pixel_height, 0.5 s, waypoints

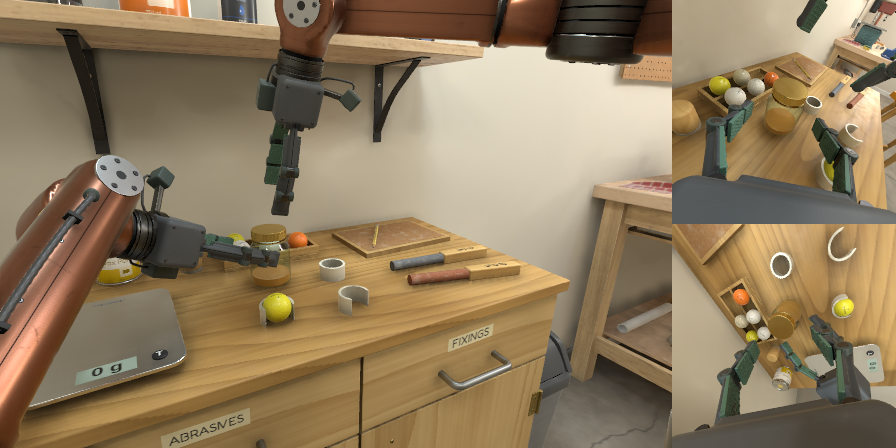R -97 125 598, -24 94 24, 26 30 -92, 90. L -150 228 585, 53 40 74, 81 0 -58, 102. Camera 303, 0 29 96, 100 0 0

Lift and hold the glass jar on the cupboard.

R276188178 L272254049500500500500
